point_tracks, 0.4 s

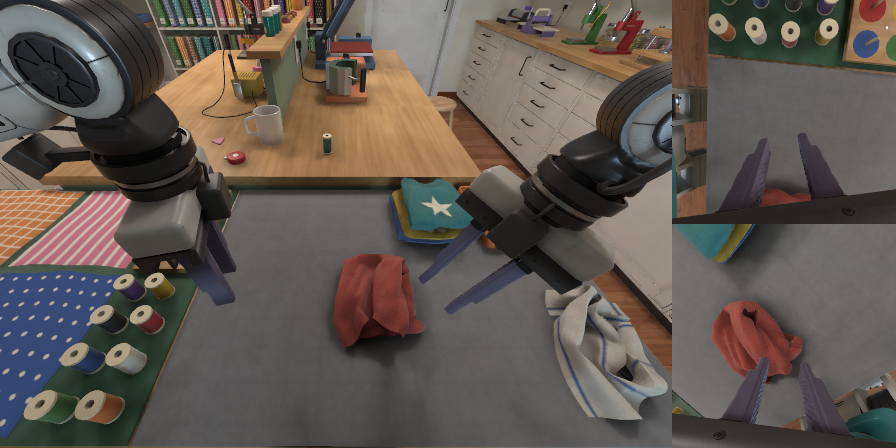R 150 92 352, -33 65 68, 57 71 -41, 40. L -152 77 340, 0 70 72, -24 -70 68, 38. Base. Head 0 46. Camera 1257, 0 -70 -72
0: (509.8, 235.3, 0.270)
1: (425.9, 271.3, 0.364)
2: (457.6, 306.1, 0.340)
10: (185.9, 216.0, 0.254)
11: (224.7, 262.3, 0.360)
12: (222.0, 298.3, 0.321)
base: (0.000, 0.000, 0.000)
head: (-0.001, 0.798)

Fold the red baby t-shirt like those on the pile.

0: (526.9, 246.1, 0.274)
1: (430.2, 276.8, 0.359)
2: (464.7, 310.8, 0.346)
10: (225.2, 227.6, 0.257)
11: (253.5, 270.0, 0.363)
12: (251.3, 307.1, 0.323)
head: (-0.001, 0.800)
